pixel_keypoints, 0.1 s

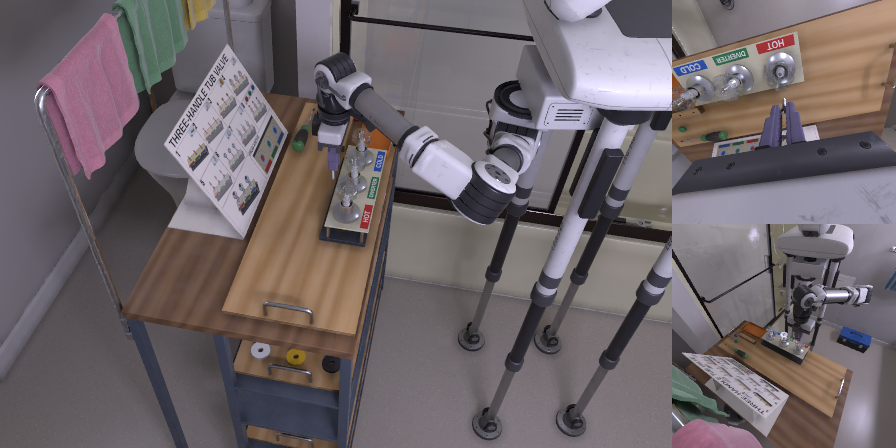R -4 -134 1347, -2 69 72, -20 71 -68, 8. Camera 1096, 2 -69 -72

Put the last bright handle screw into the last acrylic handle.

R499341500499403498498412502
